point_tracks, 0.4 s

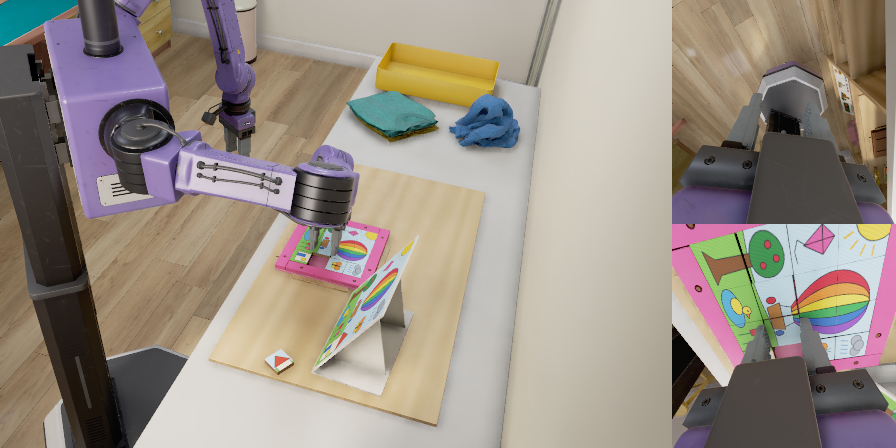R -25 48 1464, -7 78 62, 95 24 -19, 38. L -251 -183 1681, -7 78 62, 62 52 -59, 51. Base. Camera 1781, 7 -78 -62
0: (327.3, 201.0, 1.390)
1: (311.3, 241.1, 1.470)
2: (336.0, 247.6, 1.459)
10: (235.5, 109.7, 1.607)
11: (244.2, 157.9, 1.660)
12: (229.4, 145.2, 1.702)
base: (0.000, 0.000, 0.000)

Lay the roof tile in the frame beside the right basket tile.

0: (327.1, 200.3, 1.387)
1: (308.4, 239.7, 1.468)
2: (338.7, 247.7, 1.455)
